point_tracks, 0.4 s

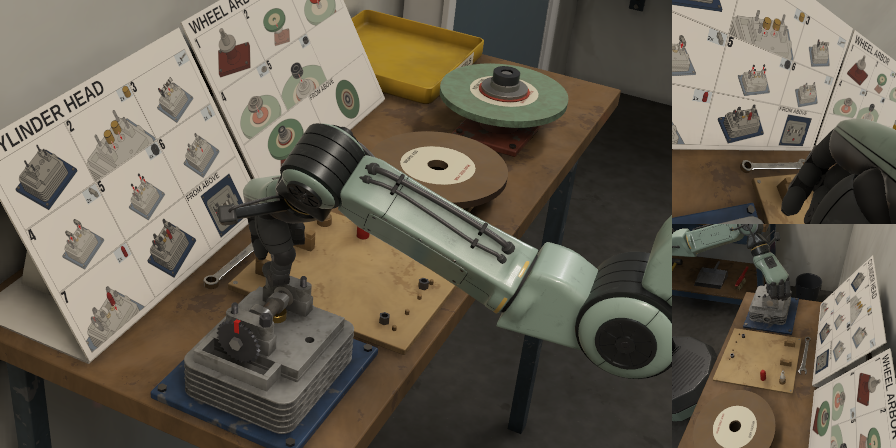R -84 52 1371, -8 79 60, -29 -60 75, 8, tips 21 36 129, 24 74 131, 8 52 90, -13 48 80. Camera 918, 5 -84 -55
0: (270.5, 185.7, 1.299)
1: (269.2, 272.7, 1.361)
2: (263.8, 258.5, 1.381)
3: (0.021, 0.036, 0.129)
4: (0.024, 0.074, 0.131)
5: (0.008, 0.052, 0.090)
6: (-0.013, 0.048, 0.080)

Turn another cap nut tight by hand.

0: (285.4, 195.9, 1.290)
1: (283.4, 282.3, 1.353)
2: (278.3, 269.3, 1.372)
3: (0.022, 0.039, 0.128)
5: (0.008, 0.052, 0.089)
